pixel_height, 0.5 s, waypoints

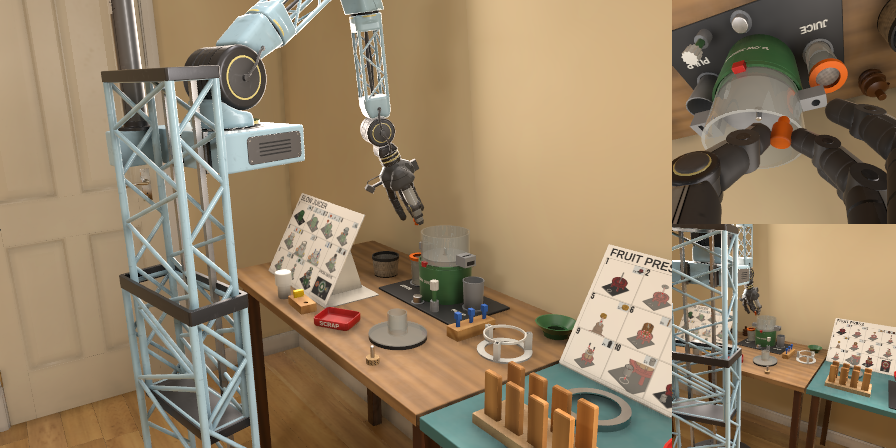R 213 442 1760, 38 91 14, -19 -7 98, 15, tips 0 -23 180, 30 44 178, 0 15 179, -30 45 178. Camera 707, -1 25 97, 100 5 0

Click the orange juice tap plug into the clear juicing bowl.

R417210265499533500485t500506493i500500500m500502499r500500500
